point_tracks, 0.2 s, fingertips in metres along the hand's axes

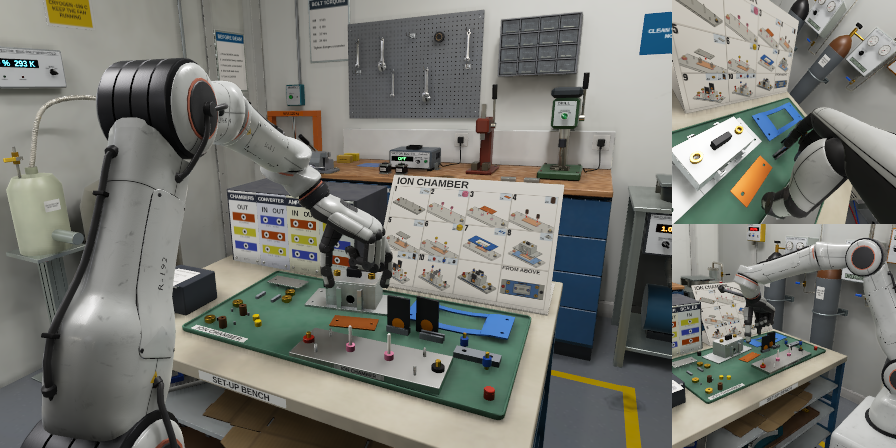R 45 117 982, 3 96 28, 100 -1 -6, 63, tips 22 9 176, 21 124 178, 9 62 105, -14 57 94, -31 55 84. Base. Camera 491, -3 -96 -27
0: (355.4, 223.8, 0.949)
1: (336.6, 278.6, 0.985)
2: (375.9, 278.5, 0.980)
3 thumb: (0.022, 0.009, 0.176)
4 index: (0.021, 0.124, 0.178)
5 middle: (0.009, 0.062, 0.105)
6 ring: (-0.014, 0.057, 0.094)
7 little: (-0.031, 0.055, 0.084)
base: (0.000, 0.000, 0.000)

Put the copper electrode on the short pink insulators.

0: (353.0, 234.1, 0.970)
1: (334.9, 286.3, 1.011)
2: (373.0, 288.9, 0.993)
3 thumb: (0.021, 0.009, 0.176)
7 little: (-0.030, 0.055, 0.085)
